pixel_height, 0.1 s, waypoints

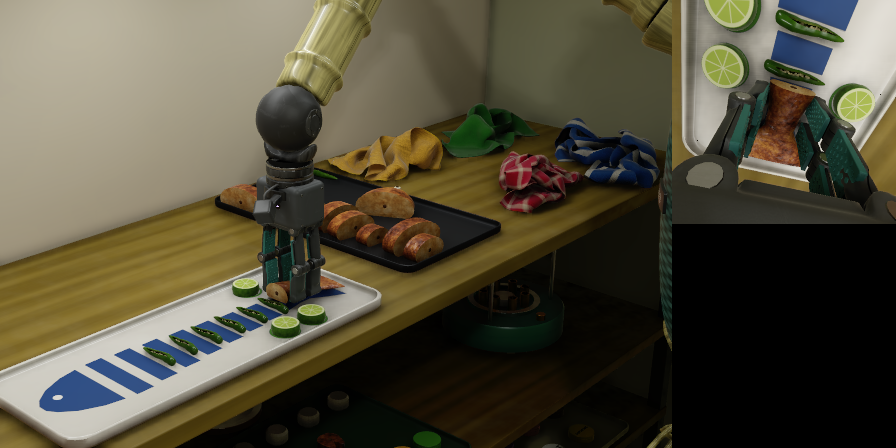R -60 620 1389, 0 100 0, -73 0 68, 40. Base. Camera 656, 0 36 93, 100 0 0

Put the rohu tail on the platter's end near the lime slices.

R291282032500500500496 B500500500
